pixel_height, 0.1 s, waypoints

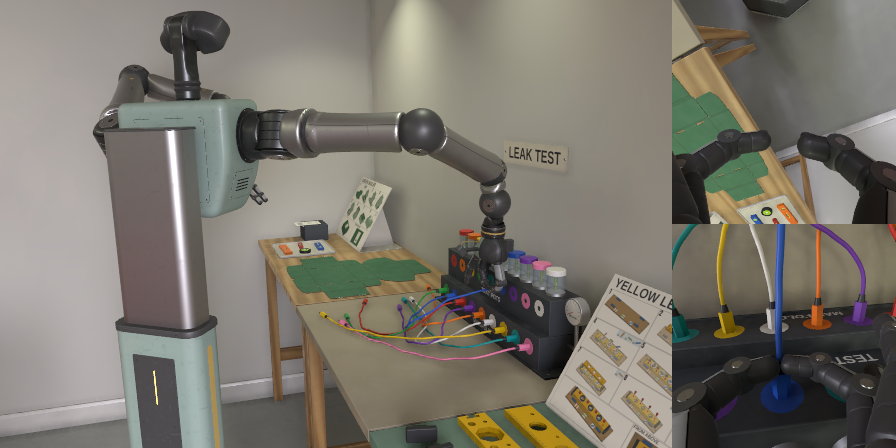R 377 492 1518, -2 99 11, -27 -11 96, 0, tips 0 -13 130, 23 78 145, 0 5 132, -23 78 145. L -342 310 1936, 0 100 0, -97 0 26, 20, tips 0 20 129, 23 -103 129, 0 -18 131, -23 -102 129. Base. Camera 628, -1 20 98, 100 4 0

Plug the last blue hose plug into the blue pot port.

R488288137500499499499t500501497i500516491m500500495r500516491 L232203318500500500501t500500500i500500500m500499500r500500500 B500500500
